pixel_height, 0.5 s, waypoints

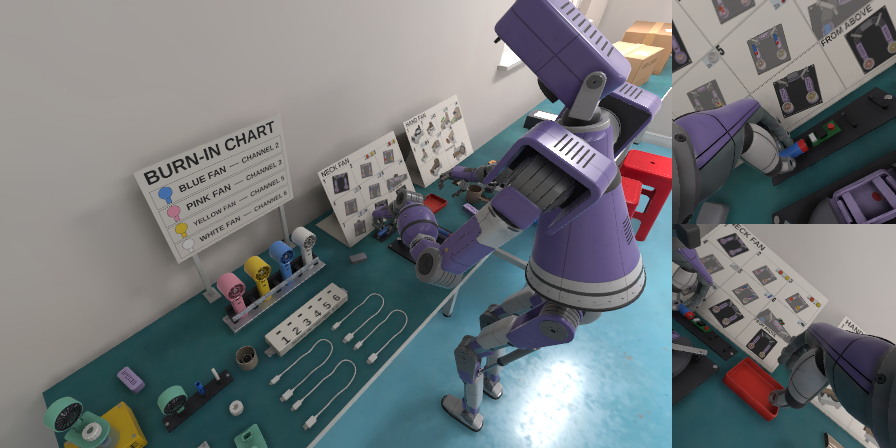R 399 789 1097, -28 92 26, -75 -38 54, 42, tips 15 18 125, 24 75 125, 6 75 125, -10 40 67. L 144 875 979, 0 100 0, 70 0 -71, 14, tips 15 -32 125, 24 -60 126, 6 -61 125, -10 -40 66. Base. Camera 899, -3 65 76, 100 5 0

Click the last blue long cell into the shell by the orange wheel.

R447189111500500500501t500500500i500500500m500500500r500500500 L384224046502502501486t502481494i498510497m500508497r500500495 B500500500
